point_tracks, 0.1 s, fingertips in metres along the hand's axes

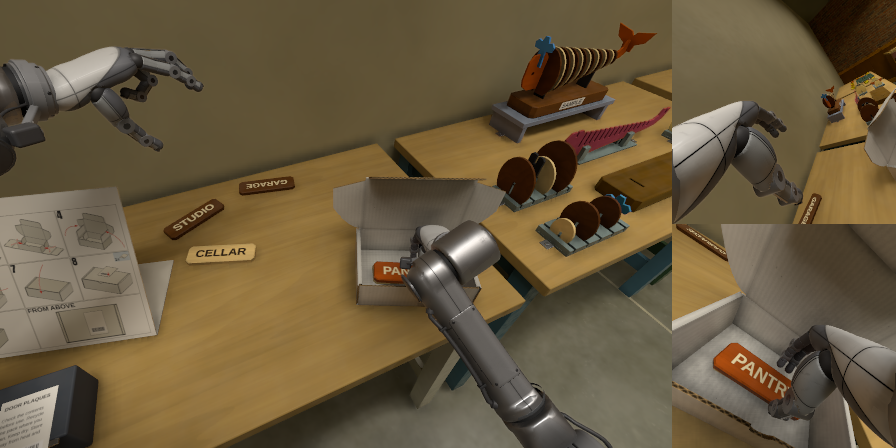R 185 91 734, 0 65 76, 2 -76 65, 50, tips 12 11 134, 26 78 136, 7 78 136, -11 46 61. L -248 -168 505, 41 24 88, -47 88 -2, 91, tips 10 2 134, 26 -106 136, 7 -105 135, -11 -43 72. Base. Head 8 46. Camera 638, 0 -69 -72
0: (430.8, 229.9, 0.643)
1: (421.2, 278.1, 0.711)
2: (416.7, 251.3, 0.757)
3 thumb: (0.012, 0.011, 0.134)
4 index: (0.026, 0.078, 0.136)
5 middle: (0.007, 0.078, 0.136)
6 ring: (-0.011, 0.046, 0.061)
10: (88.1, 59.6, 0.400)
11: (154.2, 144.8, 0.504)
12: (189.5, 81.1, 0.507)
13 thumb: (0.010, 0.002, 0.134)
14 index: (0.026, -0.106, 0.136)
15 middle: (0.007, -0.105, 0.135)
16 ring: (-0.011, -0.043, 0.072)
base: (0.000, 0.000, 0.000)
head: (0.141, 0.804)

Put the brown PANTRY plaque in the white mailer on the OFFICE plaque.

0: (436.1, 219.7, 0.607)
1: (425.0, 271.6, 0.678)
2: (419.7, 237.3, 0.729)
3 thumb: (0.011, 0.006, 0.134)
4 index: (0.026, 0.089, 0.136)
5 middle: (0.007, 0.090, 0.136)
6 ring: (-0.011, 0.044, 0.066)
10: (125.3, 78.7, 0.448)
11: (175.4, 154.9, 0.548)
12: (205.6, 100.0, 0.562)
13 thumb: (0.010, 0.001, 0.134)
14 index: (0.026, -0.105, 0.136)
15 middle: (0.007, -0.104, 0.135)
16 ring: (-0.011, -0.044, 0.072)
